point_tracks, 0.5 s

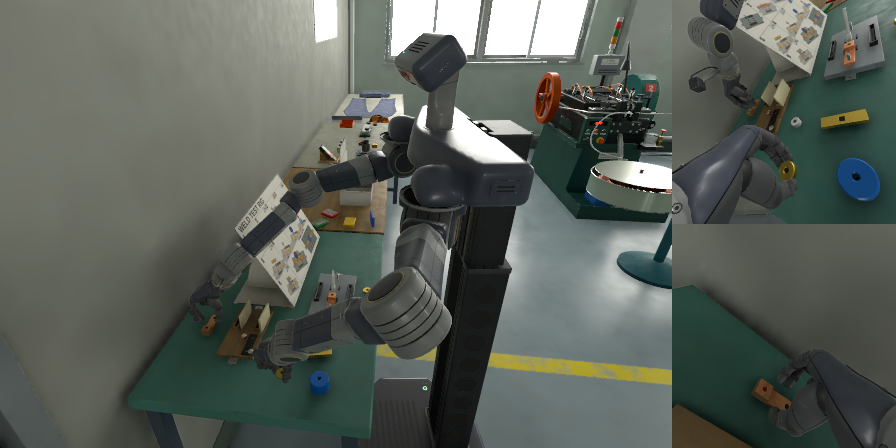R -376 278 1119, 2 88 48, -99 -4 12, 34, tips 15 22 125, 24 71 126, 6 72 125, -10 41 66, -22 39 59. L -130 356 907, 2 88 47, 56 38 -74, 20, tips 15 -29 124, 24 -64 125, 6 -63 125, -10 -44 55, -22 -42 51. Base. Camera 805, -2 -88 -47
0: (200.3, 284.5, 1.062)
1: (216.7, 317.7, 1.116)
2: (199.3, 316.3, 1.122)
3: (0.015, 0.022, 0.125)
4: (0.024, 0.071, 0.126)
5: (0.006, 0.072, 0.125)
6: (-0.010, 0.041, 0.066)
7: (-0.022, 0.039, 0.059)
10: (276.0, 334.3, 0.850)
11: (284.5, 377.1, 0.892)
12: (276.9, 365.8, 0.922)
13: (0.015, -0.029, 0.124)
14: (0.024, -0.064, 0.125)
15: (0.006, -0.063, 0.125)
16: (-0.010, -0.044, 0.055)
17: (-0.022, -0.042, 0.051)
base: (0.000, 0.000, 0.000)

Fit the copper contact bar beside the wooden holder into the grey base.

0: (201.9, 290.9, 1.074)
1: (216.0, 323.3, 1.128)
2: (202.9, 322.3, 1.133)
3: (0.015, 0.030, 0.125)
4: (0.024, 0.063, 0.126)
5: (0.006, 0.065, 0.125)
6: (-0.010, 0.040, 0.065)
7: (-0.021, 0.039, 0.059)
10: (276.0, 334.2, 0.850)
11: (283.1, 374.9, 0.898)
12: (278.3, 367.7, 0.916)
13: (0.017, -0.049, 0.118)
14: (0.022, -0.053, 0.122)
15: (0.006, -0.056, 0.122)
17: (-0.021, -0.041, 0.052)
